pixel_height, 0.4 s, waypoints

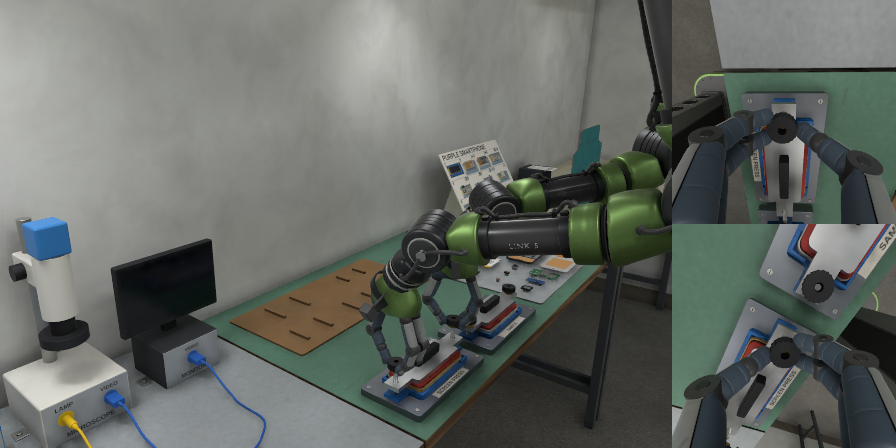R 223 484 933, 4 100 -1, 99 -4 -11, 20, tips 0 -20 144, 12 17 146, -12 17 147. L 95 484 784, 2 100 -3, -69 4 72, 21, tips 0 20 145, 12 -19 147, -12 -18 146. Base. Camera 569, 0 30 95, 100 1 0

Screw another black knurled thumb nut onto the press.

R452318082501500500485t500509497i500492497m500491497 L395360083500500500485t500493498i500507498m500505498 B500500500
